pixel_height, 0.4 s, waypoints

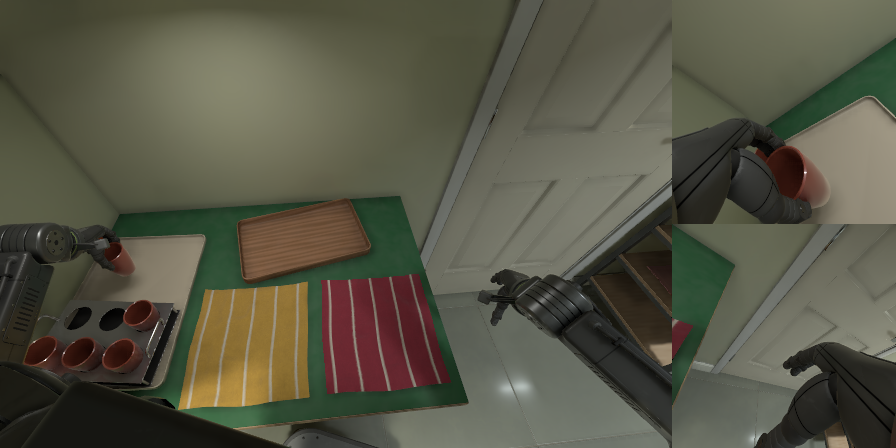R 338 577 277, 0 100 0, 38 0 92, 81, tips 13 -11 103, 20 89 104, 5 90 105, -9 33 56, -18 33 50. L -508 555 375, 0 100 1, 33 1 -94, 48, tips 13 -8 105, 20 -69 105, 5 -69 105, -8 -33 49, -18 -34 43. Base. Head 14 50. Camera 684, 0 76 64, 100 0 0

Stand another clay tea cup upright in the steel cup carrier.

R495299107500499501500t500500500i500500500m500500500r500500501l500500500 L090296127500500500485t501488499i500506499m501507499r500499499l500500500 B500500500
